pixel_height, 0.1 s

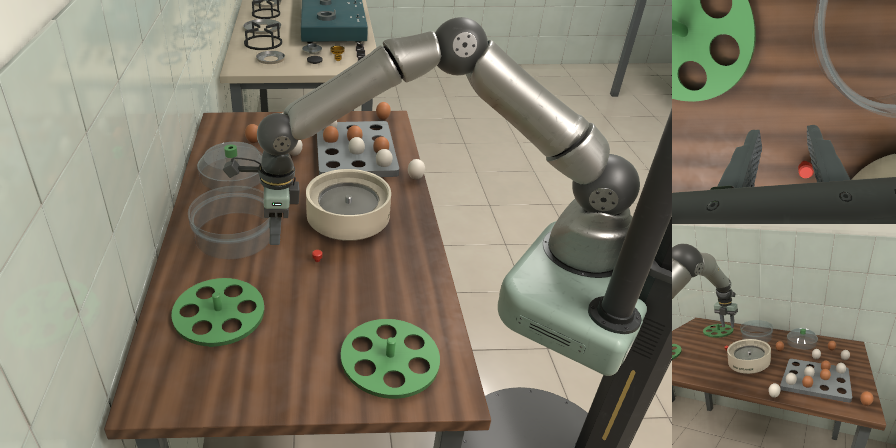R -123 765 1006, -8 100 0, -10 0 100, 42. Base. Camera 872, 0 60 80, 100 0 0

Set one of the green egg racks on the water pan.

R255244103500502502500 B500500500
